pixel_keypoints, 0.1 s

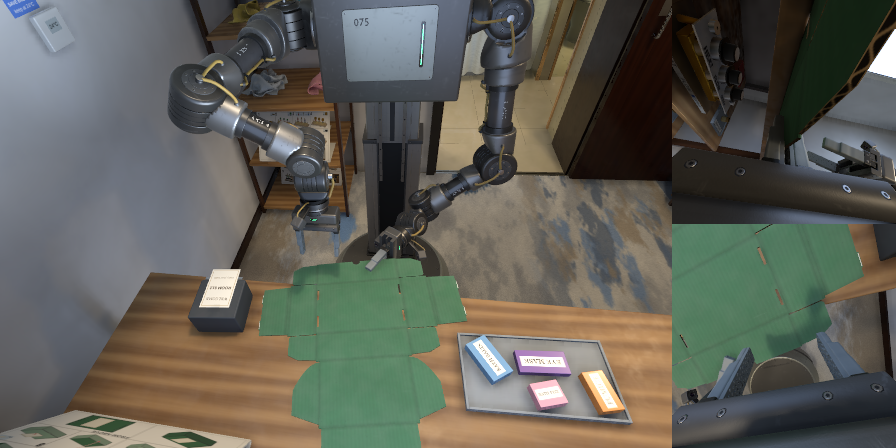R -42 67 936, 6 84 54, -98 -5 19, 80. L 96 122 1003, -65 59 -47, -10 -69 -72, 3. Base. Camera 817, -10 -69 -72

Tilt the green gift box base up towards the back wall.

R491476523513537522476533521 L564512518539547524539552518 B500500500
